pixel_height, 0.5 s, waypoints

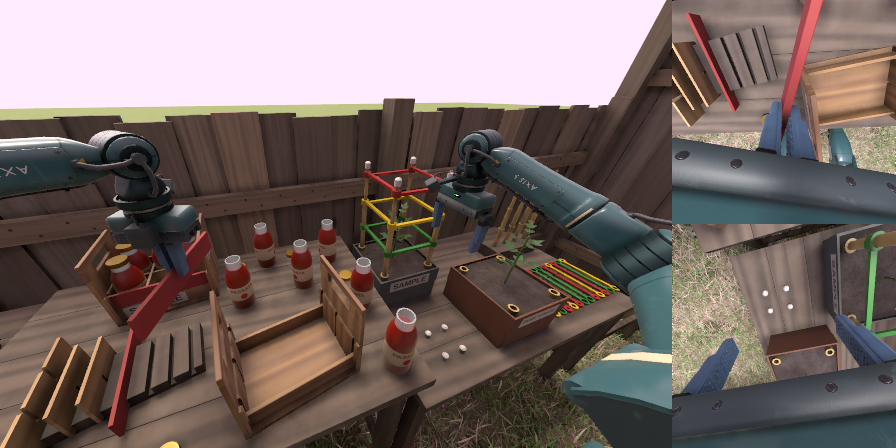R 291 300 468, 0 100 -1, -34 1 94, 110. L -297 283 321, 0 100 0, 100 0 6, 7. Base. Camera 564, 0 50 87, 100 0 0

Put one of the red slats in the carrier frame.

R452233264 L248261281500574500493 B500500500
